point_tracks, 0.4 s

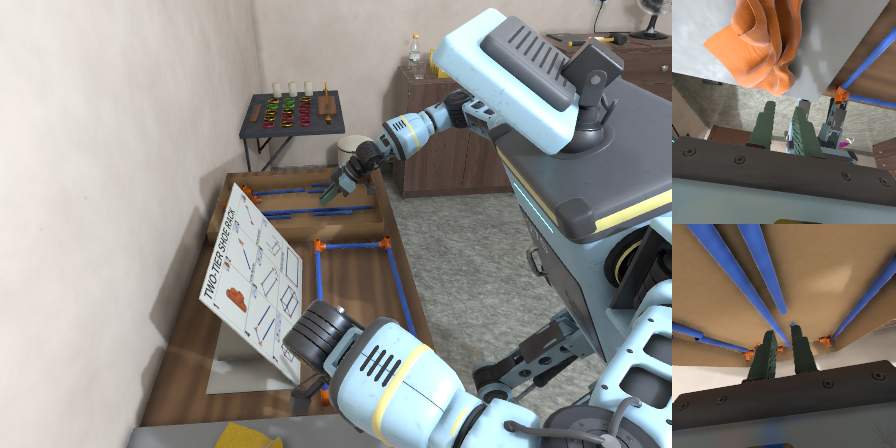R -40 -79 1399, -69 62 38, 4 55 -83, 19. L 87 287 647, 52 70 49, -4 -56 83, 22. Base. Camera 770, -3 -83 -55
0: (348.5, 174.1, 1.353)
1: (322.6, 195.6, 1.415)
2: (322.7, 201.7, 1.383)
10: (353.2, 372.7, 0.588)
11: (391.1, 402.2, 0.665)
12: (395.5, 428.2, 0.630)
base: (0.000, 0.000, 0.000)

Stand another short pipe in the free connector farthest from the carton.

0: (349.4, 181.5, 1.365)
1: (323.6, 202.7, 1.426)
2: (323.9, 208.9, 1.394)
